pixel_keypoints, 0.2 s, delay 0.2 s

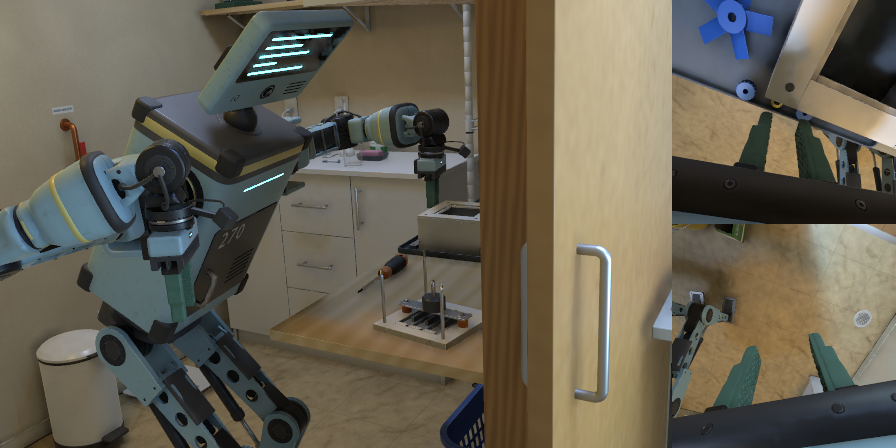R -224 120 1054, 7 96 26, -1 26 -97, 50. L 255 -58 1889, 6 97 26, -39 26 -88, 25. Base. Camera 542, -7 -96 -26

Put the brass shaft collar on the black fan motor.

R337503500 L595423509594492509598486509 B500500500
